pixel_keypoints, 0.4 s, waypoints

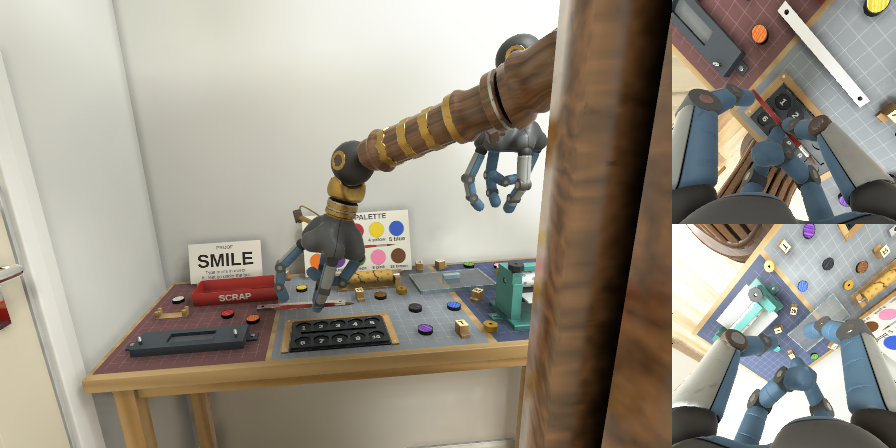R 355 -47 770, 2 96 28, -8 -28 96, 33, tips 0 -25 179, 50 0 179, 0 28 179, 26 0 114. L -36 154 730, -24 94 23, -5 -25 97, 2, tips 0 10 178, 67 0 179, 0 -11 180, 26 0 114. Camera 402, -6 -97 -25

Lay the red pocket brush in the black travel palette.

R671380500t500500500i500500500m500500500r500500500 L515550493500630489500635497t500496498i500500500m501510495r500500500
